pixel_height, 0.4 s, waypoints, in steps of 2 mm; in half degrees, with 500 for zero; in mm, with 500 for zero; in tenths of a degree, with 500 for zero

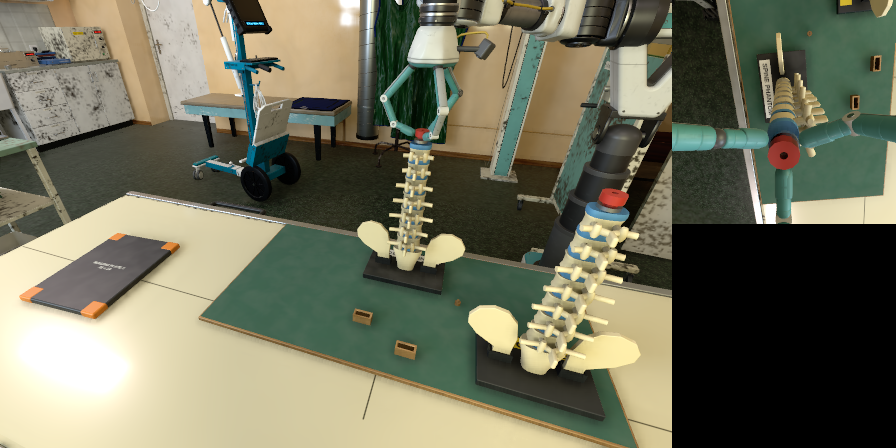R 164 205 625, 0 100 0, -82 0 -57, 29, tips 0 -21 167, 18 10 168, -18 10 168. Base. Camera 1253, 0 52 86, 100 1 0

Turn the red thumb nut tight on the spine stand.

R420146524500508500479t500506498i494496497m506497498 B500500500
